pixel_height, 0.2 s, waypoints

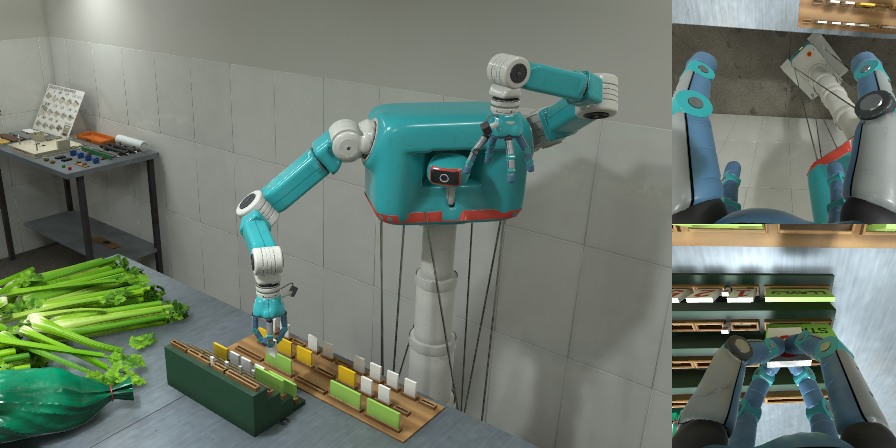R -157 904 1537, 1 100 -6, 9 -6 -99, 4, tips 0 -8 122, 9 0 122, 0 9 123, -9 0 122. L 365 442 1504, 0 100 0, -99 0 -14, 126, tips 0 73 123, 73 0 123, 0 -73 123, -73 0 123. Base. Camera 1063, 0 36 93, 100 -1 0

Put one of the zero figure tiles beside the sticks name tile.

R246348129506501500496t500527477i463500462m500460458r538500461 L498167620 B500500500
